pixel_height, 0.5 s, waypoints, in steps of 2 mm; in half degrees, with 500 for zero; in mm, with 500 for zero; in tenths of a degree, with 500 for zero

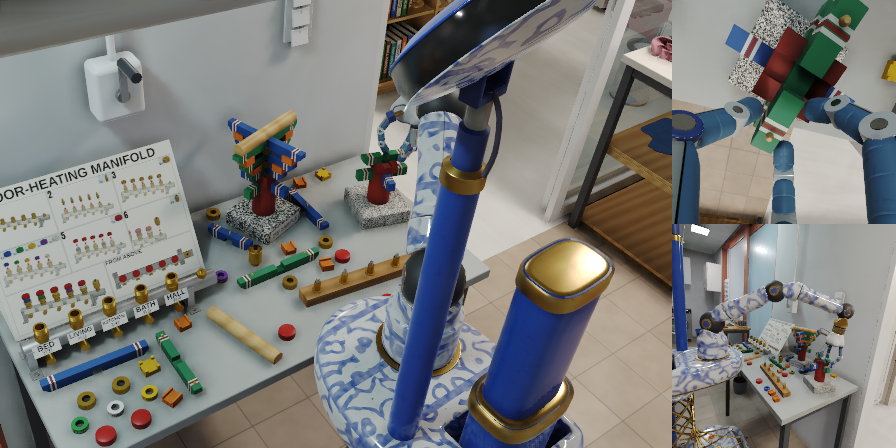R 240 1050 1536, -16 98 -12, -37 5 93, 37, tips 0 -27 147, 22 13 147, -23 13 147. Base. Camera 1964, 6 64 76, 100 -9 0

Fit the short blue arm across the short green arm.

R395138487501504500502t500500500i501501500m499501500 B500500500
